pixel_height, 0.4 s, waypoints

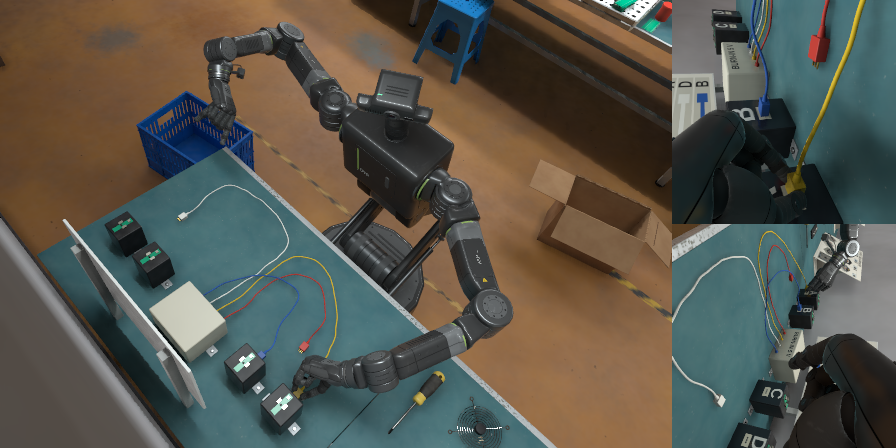R -246 1027 1019, -50 70 -50, 70 0 -71, 72, tips 15 -12 123, 15 106 124, 6 43 74, -10 40 67, -22 39 60. L 46 1171 330, -52 71 -47, 67 1 -74, 3, tips 18 -35 124, 15 -61 125, 7 -45 63, -10 -43 56, -22 -42 51. Base. Camera 1221, 9 82 57, 99 -11 0

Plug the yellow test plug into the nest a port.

R210129194500500500499t500500500i500500500m500500500r500500500l500500500 L297394049498503499497t499471487i507533483m500500500r500500500l500500500 B500500500
